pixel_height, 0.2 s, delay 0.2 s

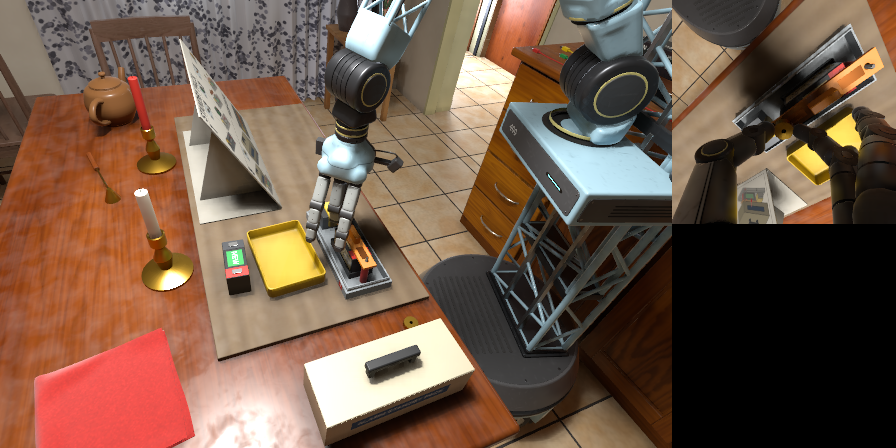R 51 544 631, -1 100 0, -35 0 -94, 23, tips 0 -24 175, 30 97 176, 0 22 178, -30 98 175. Camera 648, 5 68 73, 100 -7 0

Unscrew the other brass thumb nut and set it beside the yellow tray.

R342207106499598500504t500497499i500500500m500501499r500500500
